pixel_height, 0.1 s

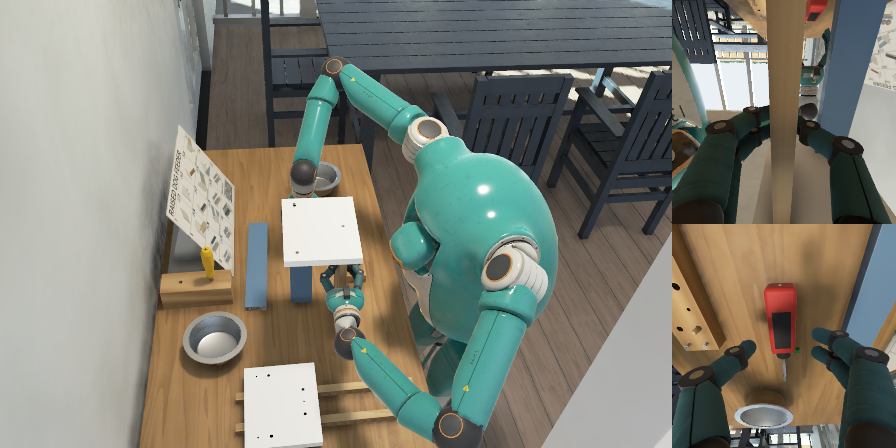R -59 1190 1263, -2 98 17, -99 0 -10, 62, tips 0 -40 146, 12 38 147, -12 39 147. L 50 1051 969, -8 2 100, -100 -3 -8, 11, tips 0 14 145, 12 -14 146, -12 -13 146. Base. Camera 1283, 2 68 73, 100 -4 0

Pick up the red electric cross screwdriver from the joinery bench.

R302228069500501500501t500500500i500500500m500500500 L340265233500500500489t500464476i500530483m500528486 B500500500
